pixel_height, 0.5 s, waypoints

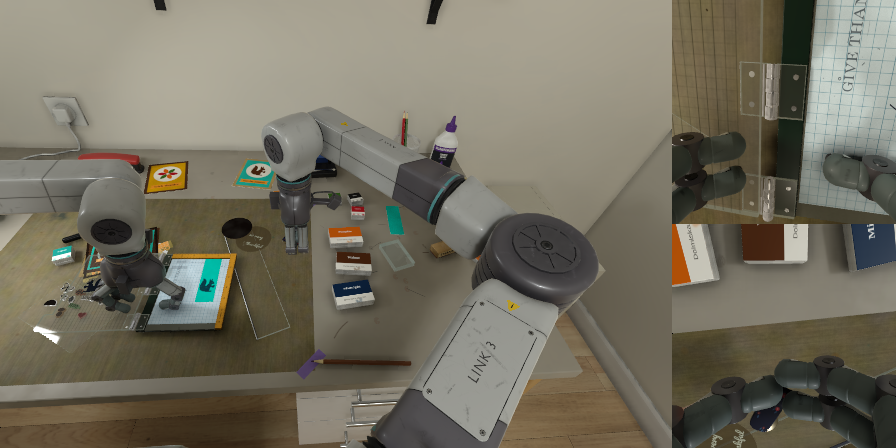R -44 509 466, 5 100 -3, 3 -3 -100, 0, tips 0 -10 130, 12 3 129, -12 6 131. L -320 562 344, -13 99 0, 99 13 6, 45, tips 0 32 129, 12 -30 131, -12 -30 131. Camera 574, 4 69 72, 100 -6 0

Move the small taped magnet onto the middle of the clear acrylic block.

R393248054499569499500t500502499i500500500m500497498 L146307009500500501503t500502502i500500500m500500500
